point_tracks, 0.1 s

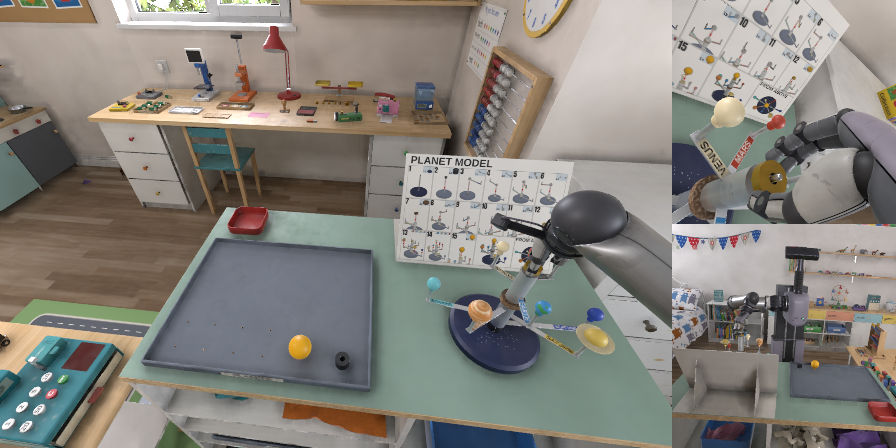R 357 74 535, 0 75 66, 67 -49 56, 24, tips 13 20 105, 20 57 106, 5 58 106, -8 33 56. Base. Head -8 41. Camera 1441, 0 -76 -65
0: (567.6, 212.4, 0.456)
1: (529.5, 271.3, 0.522)
2: (536.6, 257.3, 0.547)
3: (0.013, 0.020, 0.105)
4: (0.020, 0.057, 0.106)
5: (0.005, 0.058, 0.106)
6: (-0.008, 0.033, 0.056)
base: (0.000, 0.000, 0.000)
head: (-0.139, 0.714)

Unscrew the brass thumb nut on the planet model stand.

0: (567.1, 212.6, 0.457)
1: (532.8, 269.8, 0.526)
2: (533.5, 259.8, 0.544)
3: (0.014, 0.038, 0.100)
4: (0.019, 0.050, 0.104)
5: (0.005, 0.050, 0.103)
6: (-0.008, 0.033, 0.054)
